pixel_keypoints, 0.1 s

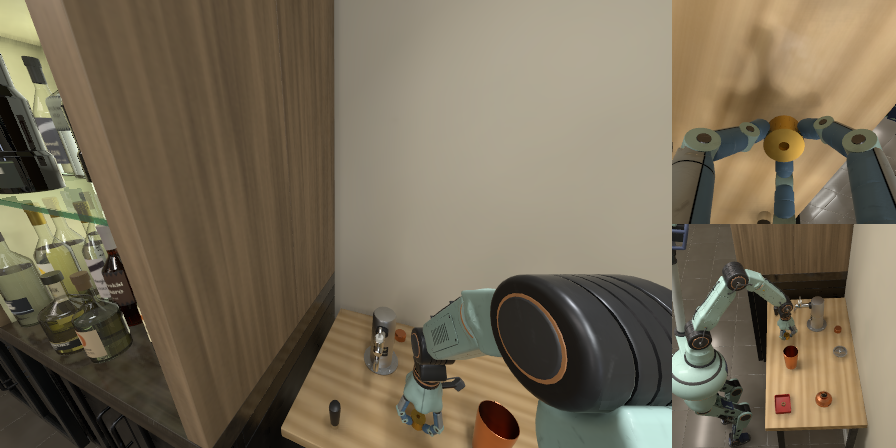R 212 502 580, 0 94 35, -41 32 -85, 29, tips 0 -23 146, 20 11 146, -19 11 146. Camera 727, 0 -94 -34

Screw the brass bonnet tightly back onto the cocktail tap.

R589726457582758468580780490t500515493i480489489m519489489
